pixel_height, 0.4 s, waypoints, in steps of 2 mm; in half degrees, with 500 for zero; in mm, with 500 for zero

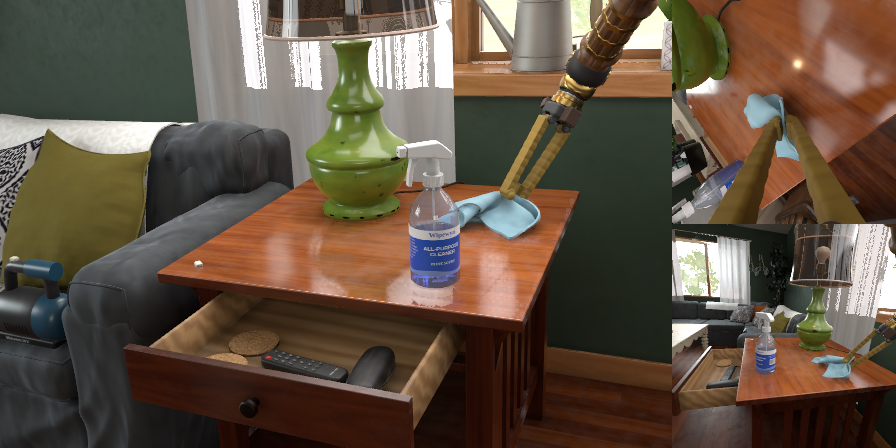R 372 498 1571, -54 82 -17, 79 57 24, 4. Camera 1188, -2 33 94, 100 7 0

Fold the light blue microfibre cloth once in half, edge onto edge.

R522192340499528510496
